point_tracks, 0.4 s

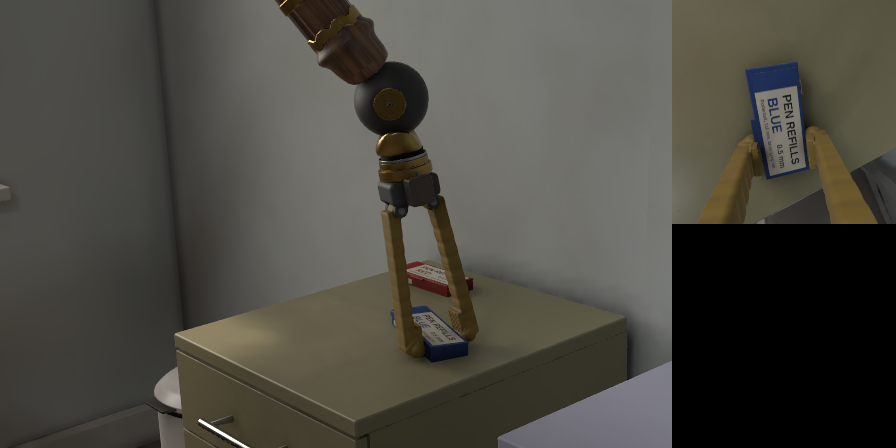R 136 146 1495, 21 95 22, 92 -26 28, 54. Camera 555, -5 -97 -25
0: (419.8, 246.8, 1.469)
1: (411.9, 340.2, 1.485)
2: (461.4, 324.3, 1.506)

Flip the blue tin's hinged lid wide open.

0: (423.1, 249.2, 1.458)
1: (409.4, 342.5, 1.482)
2: (466.6, 322.8, 1.507)
